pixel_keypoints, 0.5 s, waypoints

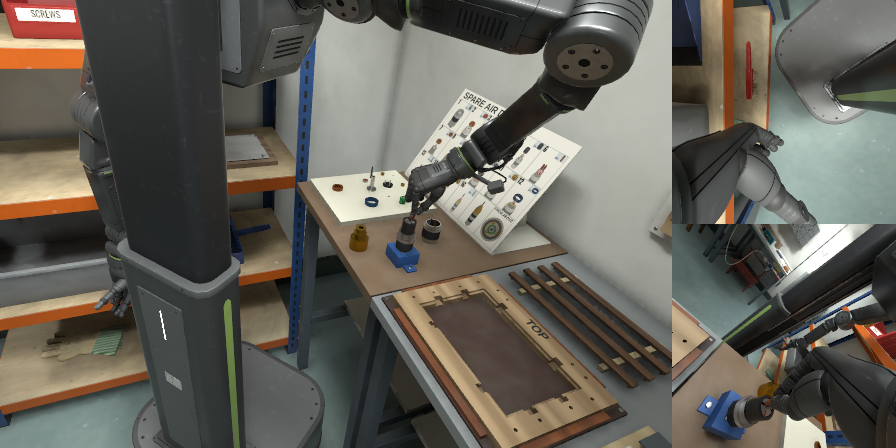R 163 -28 865, -21 68 71, -97 -4 -25, 0, tips 13 32 105, 14 42 105, 6 38 55, -8 36 48, -18 34 44. L -551 209 1030, -41 86 -31, -4 -36 -93, 81, tips 13 10 103, 18 -89 104, 3 -90 105, -11 -90 102, -24 -88 86. Base. Camera 1375, 9 -83 -55

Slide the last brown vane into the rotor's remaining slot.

R600413502583481503572481501t500507498i501493497m500500500r500500500l500500500 L302561500t500500500i500500500m500500500l500500500 B500500500
